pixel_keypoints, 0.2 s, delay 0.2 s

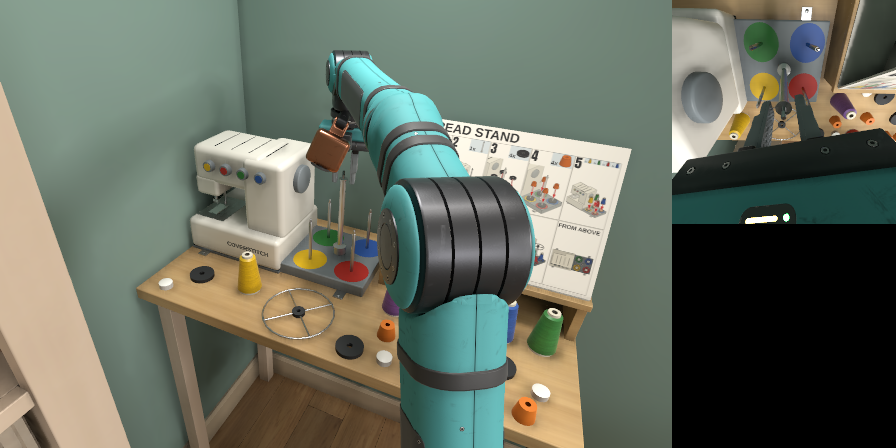R 17 -105 945, -4 86 51, 99 12 -12, 28. Base. Camera 632, 4 -86 -51

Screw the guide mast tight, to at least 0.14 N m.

R510351500502428498511429502 B500500500
